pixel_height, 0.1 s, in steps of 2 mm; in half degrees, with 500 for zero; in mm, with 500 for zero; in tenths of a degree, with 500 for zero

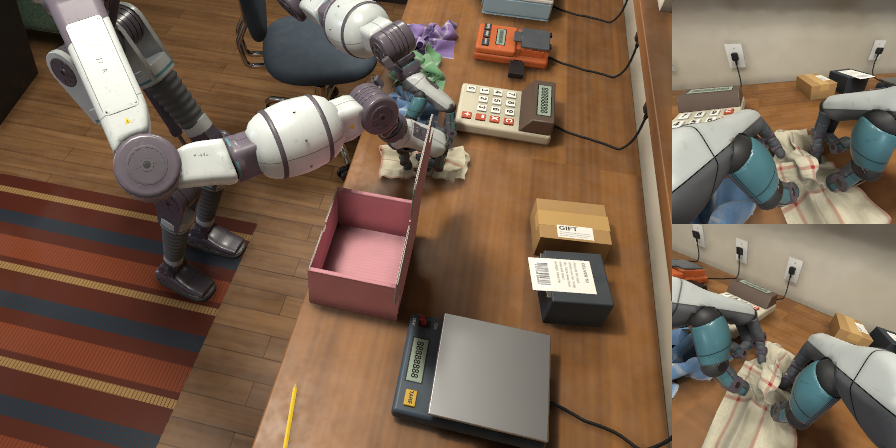R 196 972 1039, 2 97 25, 99 1 -13, 14, tips 22 31 154, 24 76 155, 9 55 93. L 222 973 1109, -10 87 -49, -98 -1 18, 28, tips 23 -25 153, 22 -92 154, 9 -54 93. Base. Camera 1743, 0 75 66, 100 0 0

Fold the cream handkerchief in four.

R419166383500500500489t499508499i501493500m500500500 L427146383500500500495t498496499i500503501m500500500 B500500500
